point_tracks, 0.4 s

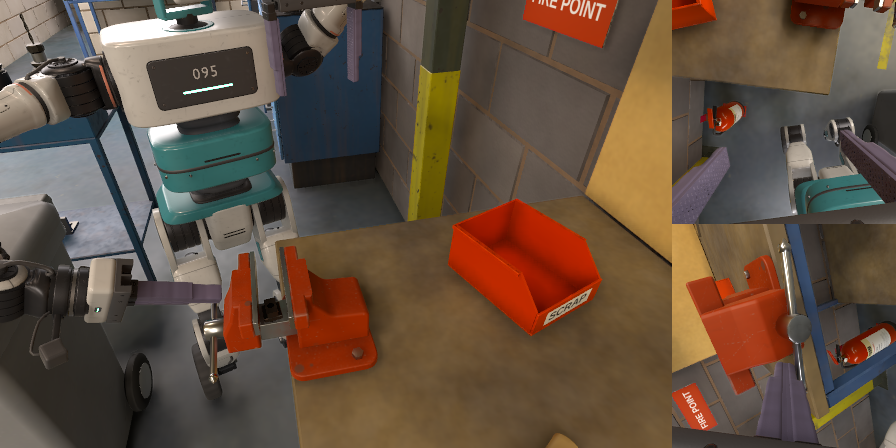R -189 107 642, 86 10 50, -48 47 74, 0. L -31 -252 736, 3 80 60, -89 29 -34, 128. Camera 536, -4 -80 -60
0: (124.5, 291.7, 0.582)
1: (213.4, 290.6, 0.635)
2: (209.9, 295.1, 0.649)
10: (312.6, 3.2, 0.664)
11: (277.4, 87.0, 0.711)
12: (354.2, 72.2, 0.761)

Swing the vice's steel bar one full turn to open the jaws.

0: (131.6, 299.7, 0.606)
1: (216.3, 297.2, 0.661)
2: (212.6, 301.4, 0.676)
10: (312.3, 3.1, 0.664)
11: (277.3, 86.9, 0.711)
12: (354.0, 72.0, 0.761)
